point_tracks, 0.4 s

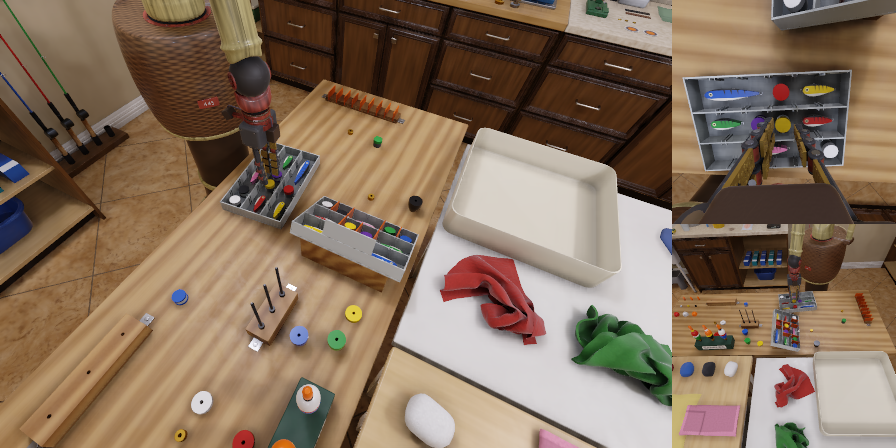R -189 -140 879, -4 59 80, -35 75 -57, 32. Base. Camera 707, 5 -59 -81
0: (259.9, 136.7, 0.782)
1: (270.7, 165.9, 0.894)
2: (261.8, 178.3, 0.864)
base: (0.000, 0.000, 0.000)

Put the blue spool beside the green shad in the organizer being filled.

0: (242.6, 149.6, 0.734)
1: (257.5, 176.9, 0.849)
2: (244.9, 194.2, 0.812)
